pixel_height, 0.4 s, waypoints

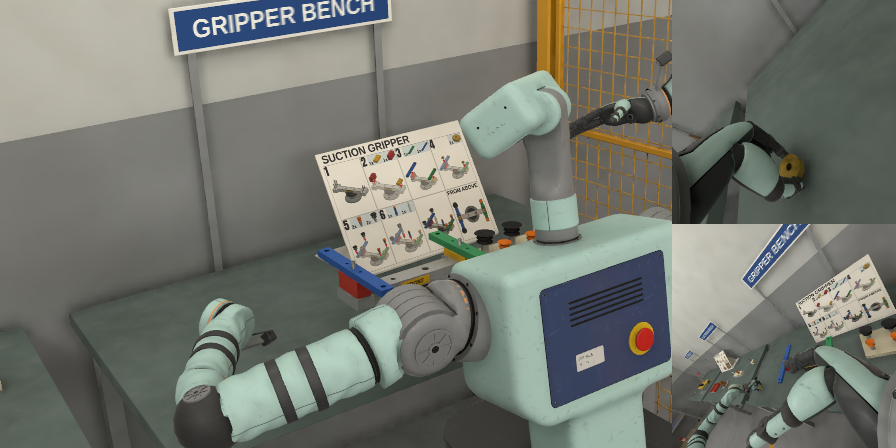R 420 433 1543, -76 12 -64, -58 34 74, 81, tips 13 -10 103, 18 89 104, 3 89 105. L -274 830 1376, 0 100 0, 64 0 -77, 14, tips 12 -20 104, 13 -57 105, 5 -37 56. Base. Camera 845, -3 36 93, 100 7 0

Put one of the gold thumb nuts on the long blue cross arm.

R590125412t500500500 L214374052500500500486t501486496i501514496m500500497 B500500500
